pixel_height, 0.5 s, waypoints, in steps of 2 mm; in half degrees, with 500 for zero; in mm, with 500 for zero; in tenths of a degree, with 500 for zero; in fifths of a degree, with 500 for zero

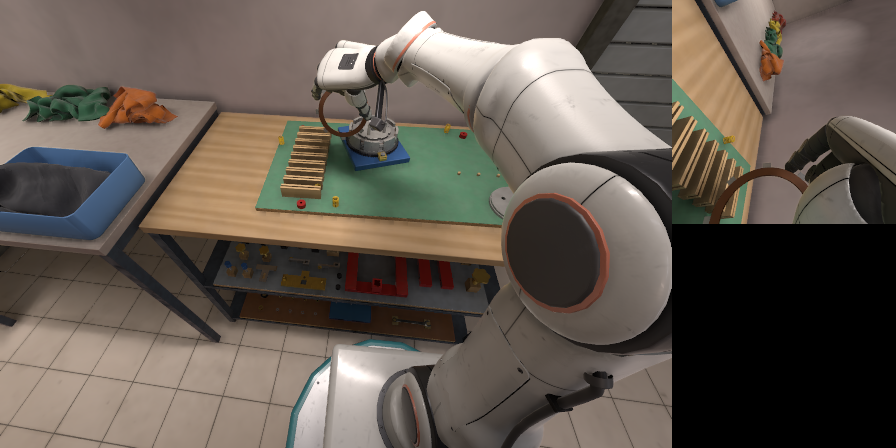R 13 353 679, 5 78 62, -92 -21 33, 87, tips 21 -8 177, 22 136 180, 9 64 89, -14 61 80, -31 59 72. Base. Head 5 52. Camera 1313, 0 78 62, 100 0 0

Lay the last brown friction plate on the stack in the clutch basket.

R353099480469538539496t500502499i500497498m500497517r500496514l501496513 B500500500
